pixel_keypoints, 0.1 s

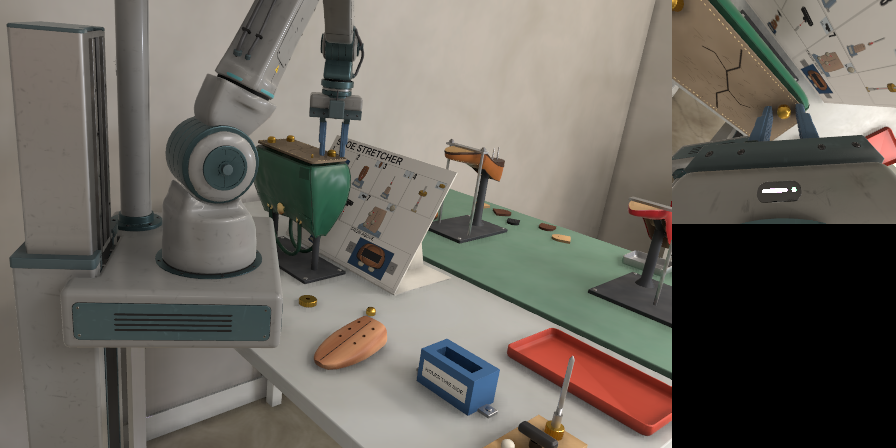R -8 -163 1306, -8 94 33, 100 6 7, 33. Base. Camera 555, 9 -94 -32

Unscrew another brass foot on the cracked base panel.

R500307501491388500500389501 B500500500
